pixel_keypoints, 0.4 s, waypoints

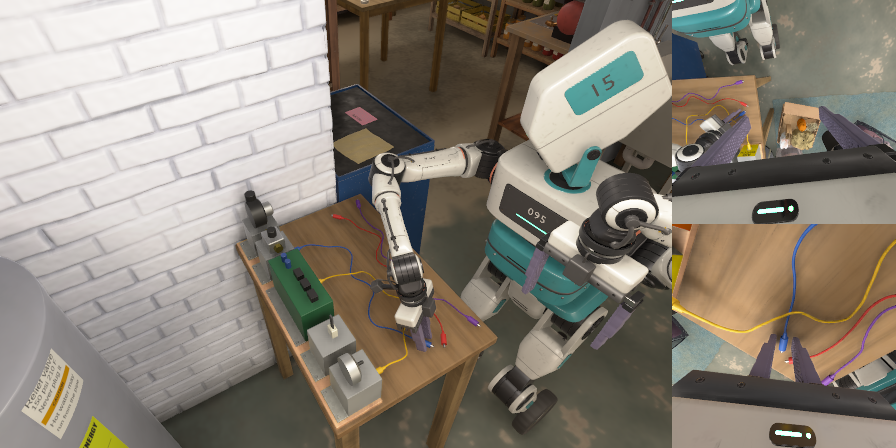R 225 297 1080, 27 77 58, 47 -63 62, 29. L 399 155 746, 5 71 70, 56 56 -61, 128. Base. Camera 994, -5 -71 -70

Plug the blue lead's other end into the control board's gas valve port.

R579626500585676508587667492 L749564498 B500500500
